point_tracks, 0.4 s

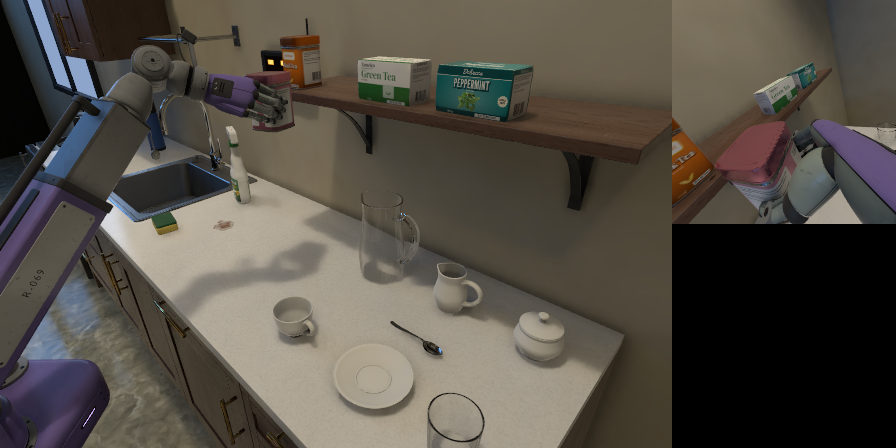R -150 -263 868, 46 7 89, 86 20 -46, 68, tips 14 5 123, 21 88 123, 4 88 123, -13 86 120, -28 82 106. Camera 619, -5 -88 -47
0: (227.2, 79.7, 0.761)
1: (250.1, 100.0, 0.888)
2: (282.1, 102.6, 0.848)
3: (0.014, 0.005, 0.123)
4: (0.021, 0.088, 0.123)
5: (0.004, 0.088, 0.123)
6: (-0.013, 0.086, 0.120)
7: (-0.028, 0.082, 0.106)

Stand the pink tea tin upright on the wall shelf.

0: (241.4, 34.7, 0.736)
1: (275.2, 61.8, 0.853)
2: (299.1, 63.3, 0.809)
3: (0.017, 0.037, 0.117)
4: (0.021, 0.068, 0.123)
5: (0.004, 0.080, 0.122)
6: (-0.012, 0.081, 0.120)
7: (-0.028, 0.082, 0.107)
